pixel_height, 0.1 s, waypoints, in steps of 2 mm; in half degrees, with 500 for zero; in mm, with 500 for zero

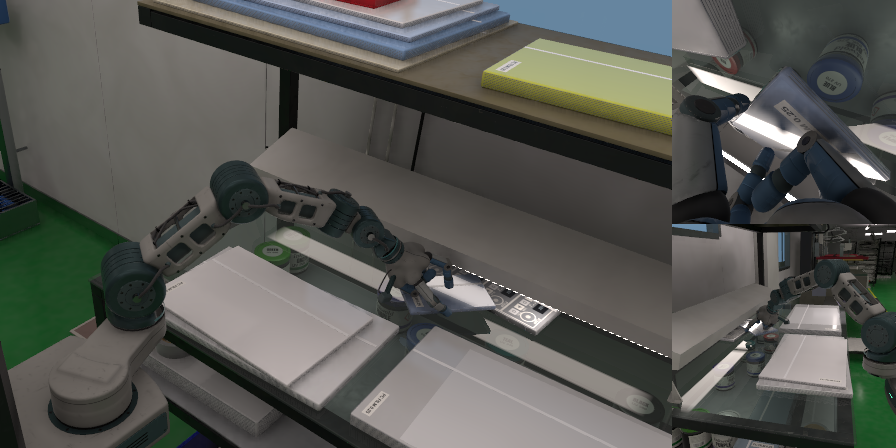R 285 926 1286, 69 71 15, -18 -3 98, 125, tips 0 -67 157, -24 0 98, 0 77 163, -31 0 158. Camera 1806, 3 51 86, 100 -6 0

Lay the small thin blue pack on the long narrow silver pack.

R438292439500502500486t500508500m500487503r499500501
